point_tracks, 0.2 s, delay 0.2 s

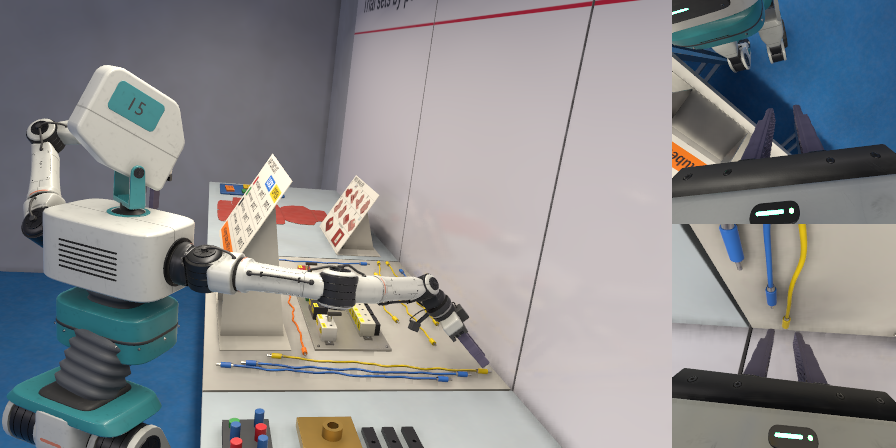R 387 358 1596, 62 75 22, -3 -26 97, 32. L -557 -19 1756, -13 97 21, -90 -21 39, 32. Base. Camera 752, 11 -96 -25
0: (454.1, 324.9, 1.570)
1: (482.7, 361.6, 1.571)
2: (477.6, 352.4, 1.622)
10: (148.1, 176.1, 1.732)
11: (138.7, 214.6, 1.767)
12: (152.2, 218.2, 1.746)
base: (0.000, 0.000, 0.000)

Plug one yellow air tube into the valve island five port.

0: (454.1, 334.3, 1.574)
1: (482.7, 370.3, 1.579)
2: (476.7, 360.8, 1.629)
10: (148.3, 176.1, 1.732)
11: (138.7, 214.6, 1.767)
12: (152.3, 218.2, 1.746)
